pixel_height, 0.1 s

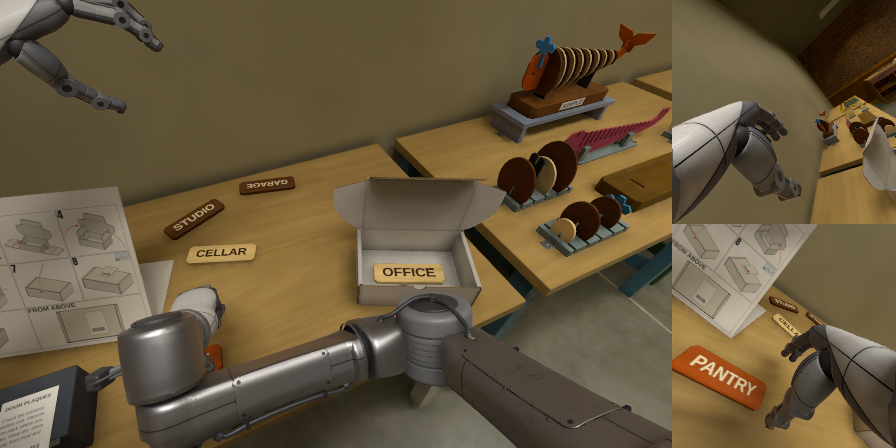R -226 551 259, 0 100 5, -23 -5 97, 90, tips 10 -2 134, 26 104 136, 7 104 135, -11 43 71. L -259 172 428, 51 73 46, -54 69 -49, 75, tips 11 -6 134, 25 -96 135, 7 -96 135, -11 -97 131. Base. Head 8 46. Camera 638, 0 72 69, 100 0 0

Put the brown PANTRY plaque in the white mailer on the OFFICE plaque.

R178346079498497501501t500500500i500501500m501500501r500500500 L130072467500500500501t500500500i500500500m500500500r500500500 B500500500
